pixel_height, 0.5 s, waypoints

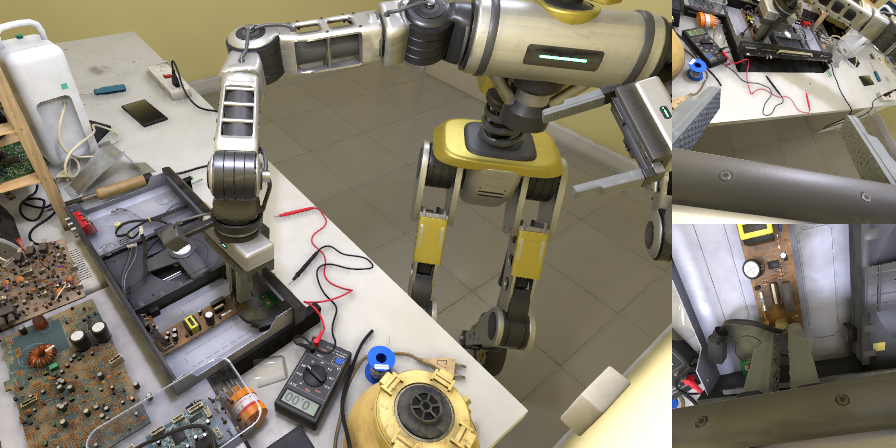R -123 540 437, -6 99 -8, -68 2 73, 10. L 316 294 486, -90 43 4, -12 -36 93, 110. Camera 610, 3 67 74, 100 -5 0

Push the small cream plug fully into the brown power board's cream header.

R240297051501500500490 L566150315500500500500
